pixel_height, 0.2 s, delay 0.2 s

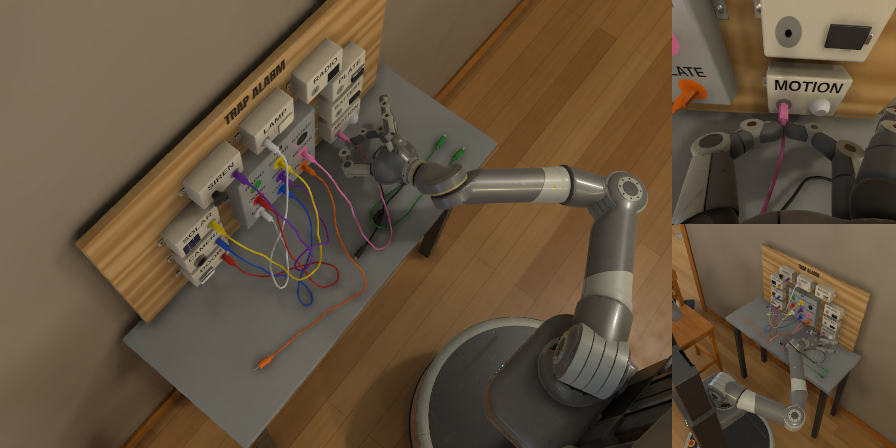R 71 1422 792, -72 39 58, 63 0 78, 0, tips 0 -14 158, 30 125 157, 0 10 161, -30 124 157. Base. Camera 1490, 2 92 38, 100 -3 0

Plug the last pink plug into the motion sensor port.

R344138068500500500499t500515491i500487510m500476484r500487510 B500500500
